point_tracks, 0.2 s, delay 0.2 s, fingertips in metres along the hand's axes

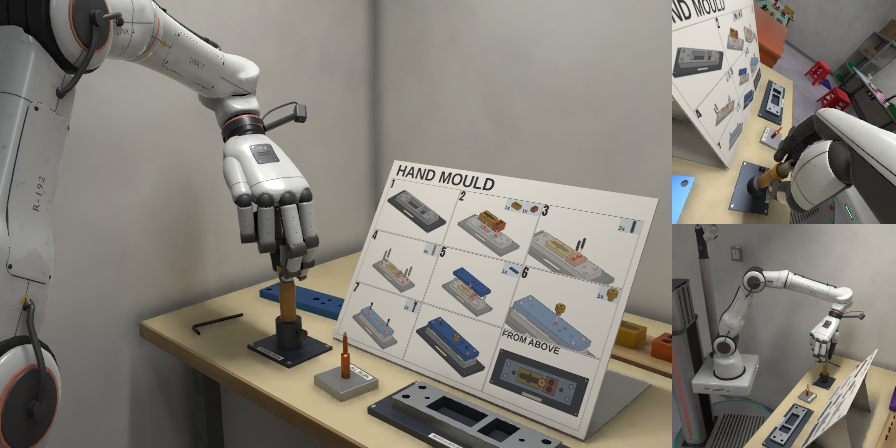R -74 59 1032, 3 96 28, 48 23 -85, 28, tips 21 42 176, 33 91 178, 9 90 178, -14 57 94, -30 56 84. Base. Camera 466, -2 -96 -26
0: (280.7, 183.7, 0.999)
1: (278.6, 258.3, 1.052)
2: (292.0, 267.3, 1.012)
3 thumb: (0.021, 0.042, 0.176)
4 index: (0.033, 0.091, 0.178)
5 middle: (0.009, 0.090, 0.178)
6 ring: (-0.014, 0.057, 0.094)
7 little: (-0.030, 0.056, 0.084)
base: (0.000, 0.000, 0.000)

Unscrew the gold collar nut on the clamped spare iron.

0: (281.8, 184.9, 1.000)
1: (284.2, 259.7, 1.052)
2: (285.5, 268.4, 1.013)
3 thumb: (0.021, 0.043, 0.176)
4 index: (0.033, 0.082, 0.178)
5 middle: (0.009, 0.087, 0.178)
6 ring: (-0.014, 0.058, 0.094)
7 little: (-0.031, 0.056, 0.084)
